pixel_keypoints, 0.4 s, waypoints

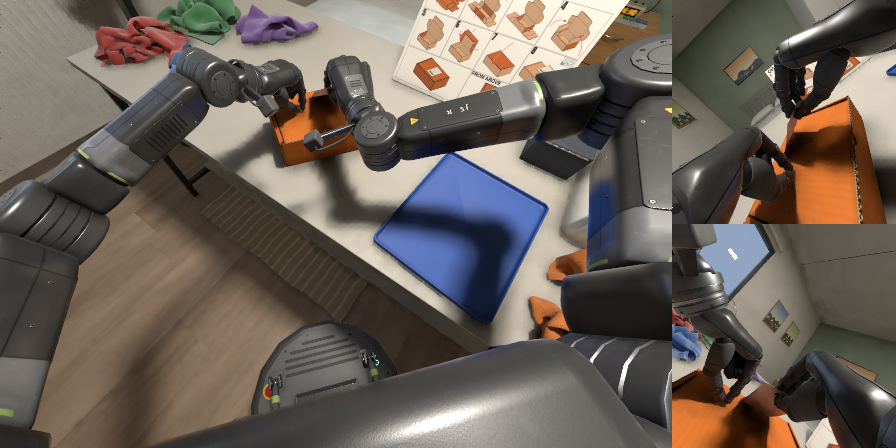R -11 -290 517, -25 -36 90, -15 -90 -41, 0, tips 15 41 124, 21 51 125, 4 53 125, -13 47 121, -27 49 109. L -86 -277 571, 22 16 96, -59 81 0, 0, tips 13 -41 123, 19 -52 125, 6 -44 68, -10 -41 60, -21 -40 55. Base. Camera 1245, 4 -47 -88

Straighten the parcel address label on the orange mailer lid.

R509310532495321522494305520t500506498i500495498m500497498r500500500l499501500 L439263500t501498500i500503499m500500499r500500500l501500500 B500500500
